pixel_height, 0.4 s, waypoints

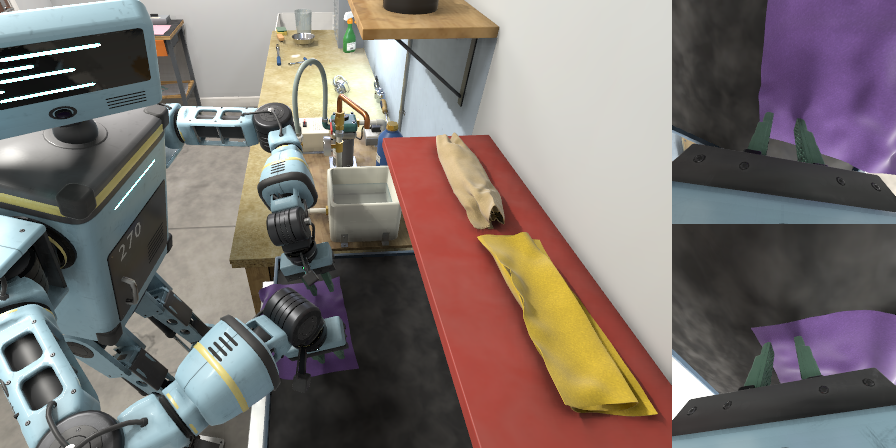R -8 718 402, 29 94 20, -95 31 -7, 30. L -30 720 574, 30 95 1, -95 30 -6, 30. Base. Camera 746, 0 67 74, 100 0 0

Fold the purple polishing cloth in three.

R329354029 L321288023 B500500500
